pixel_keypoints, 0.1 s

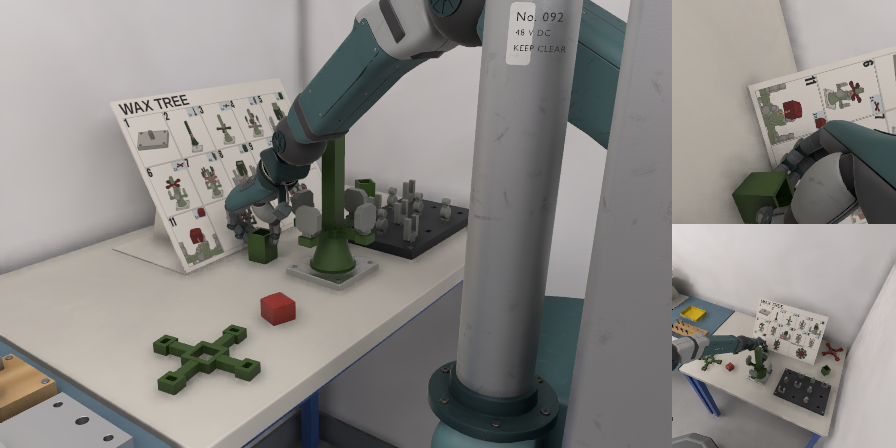R -128 21 1054, 16 70 70, -93 -12 33, 32, tips 15 23 124, 21 71 125, 4 70 125. Base. Camera 1220, 1 -94 -34

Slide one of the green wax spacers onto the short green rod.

R405428496433510499413506494t501508499i501495499m500498499
